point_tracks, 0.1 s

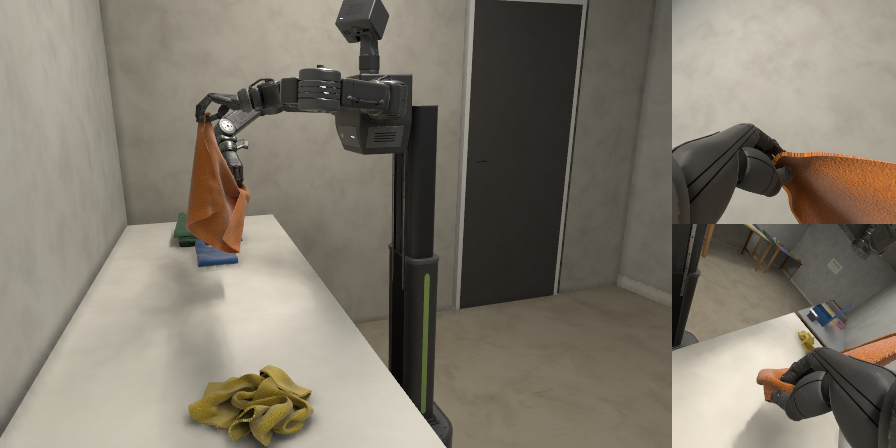R -333 -128 1567, -1 97 23, 47 21 -86, 0, tips 18 38 102, 17 53 106, 5 49 105, -11 44 102, -23 46 92. L -367 -283 1287, -64 77 6, 76 62 21, 0, tips 13 -40 102, 17 -52 106, 2 -47 105, -10 -42 102, -23 -44 92. Base. Camera 1372, -2 -97 -24
0: (234.6, 148.9, 1.540)
1: (235.2, 184.5, 1.576)
2: (236.9, 185.4, 1.559)
3: (0.018, 0.038, 0.102)
4: (0.017, 0.053, 0.106)
5: (0.005, 0.049, 0.105)
6: (-0.011, 0.044, 0.102)
7: (-0.023, 0.046, 0.092)
10: (229.6, 86.5, 1.280)
11: (205.3, 122.9, 1.289)
12: (199.4, 118.1, 1.285)
13: (0.013, -0.040, 0.102)
14: (0.017, -0.052, 0.106)
15: (0.002, -0.047, 0.105)
16: (-0.010, -0.042, 0.102)
17: (-0.023, -0.044, 0.092)
base: (0.000, 0.000, 0.000)

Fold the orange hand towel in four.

0: (233.7, 150.0, 1.531)
1: (235.3, 185.7, 1.569)
2: (236.8, 186.6, 1.552)
3: (0.019, 0.069, 0.081)
4: (0.017, 0.029, 0.095)
5: (0.004, 0.037, 0.099)
10: (230.2, 86.4, 1.301)
11: (204.3, 120.8, 1.298)
12: (198.6, 115.8, 1.293)
13: (0.018, -0.071, 0.080)
14: (0.017, -0.025, 0.094)
15: (0.004, -0.037, 0.100)
